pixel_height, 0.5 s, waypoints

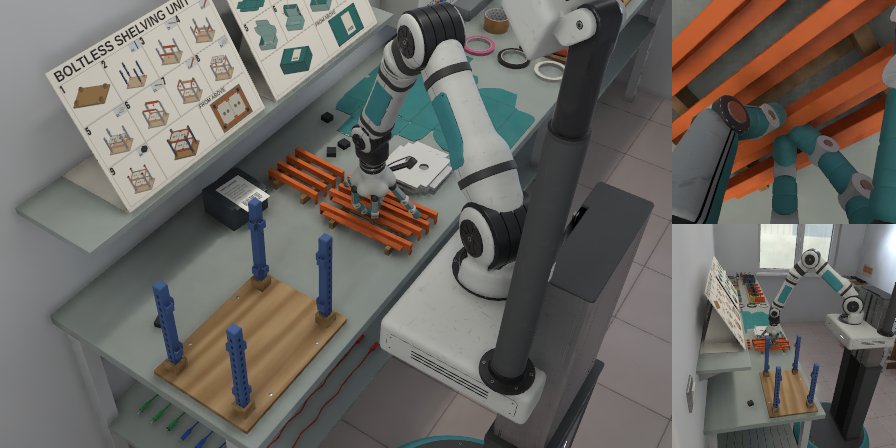R 105 1359 1450, 7 99 10, -55 12 -83, 8, tips 0 -11 146, 99 -32 140, 6 10 146, -6 10 145, -99 -33 140. Base. Camera 1417, 1 70 72, 100 -1 0

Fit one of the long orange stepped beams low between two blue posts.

R373203071500500500503t500527479i498501501m488479483r512480484l502501501 B500500500
